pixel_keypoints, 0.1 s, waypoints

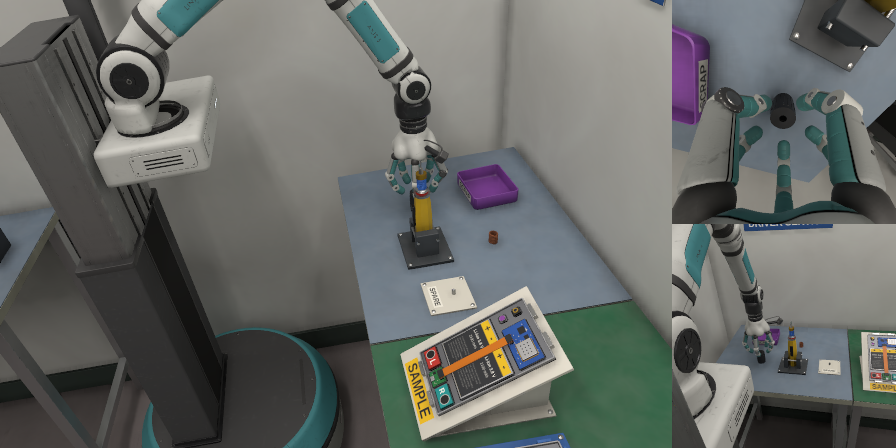R 191 -93 1258, 14 79 59, -91 -14 40, 57, tips 0 -37 147, 35 -11 147, 22 30 147, -22 29 147, -35 -11 146. Camera 776, -14 -79 -60

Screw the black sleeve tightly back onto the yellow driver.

R578390516594457517568452513t500506500i494502500m497496500r504495500l504501500
